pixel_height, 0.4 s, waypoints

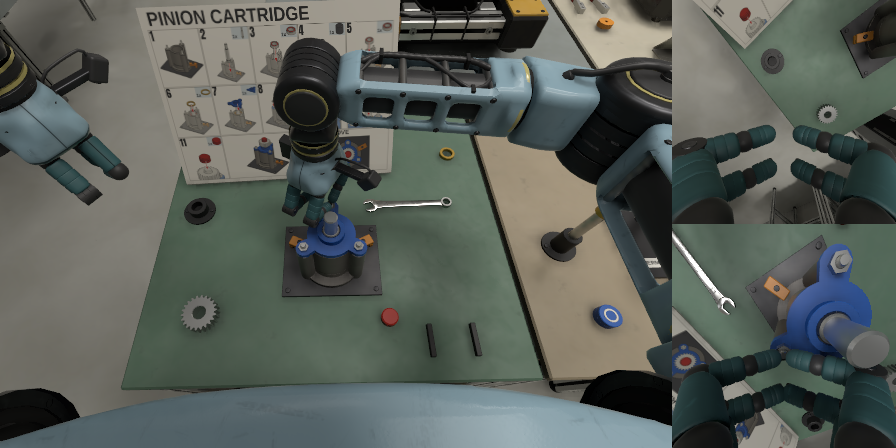R -26 441 288, 0 100 0, -48 0 -88, 3, tips 19 -10 109, 19 10 109, -19 5 107, -19 -6 107. L -294 327 244, 0 100 0, 81 0 -58, 14, tips 19 15 109, 19 -15 109, -19 -14 109, -19 14 109. Base. Camera 542, 0 87 49, 100 0 0

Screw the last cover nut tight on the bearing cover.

R320202101500513501497t500508494i500489492m500492494r500508494 L098182216500500500499t500500500i500500500m500501499r500499499 B500500500
